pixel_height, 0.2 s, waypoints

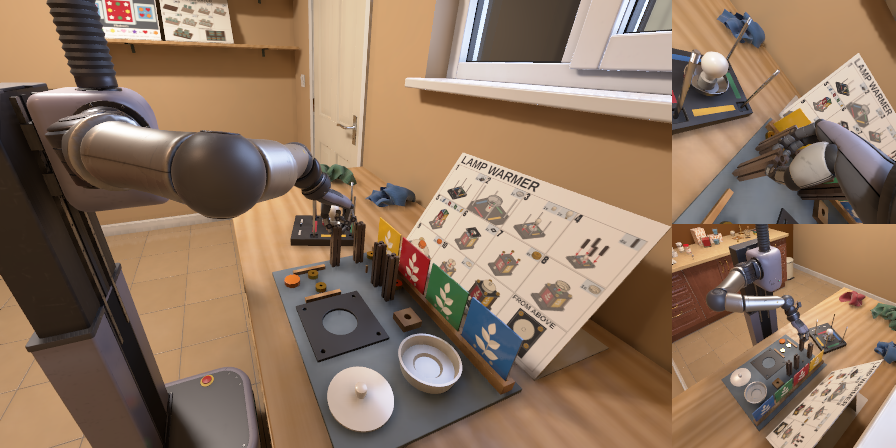R 8 346 635, 0 100 0, 93 0 37, 15, tips 13 26 104, 20 54 105, 5 54 105, -8 36 46. Base. Camera 458, 1 47 88, 100 -2 0

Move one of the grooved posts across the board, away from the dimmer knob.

R336228112500500500486t501511497i499493498m500494498r500500500 B500500500
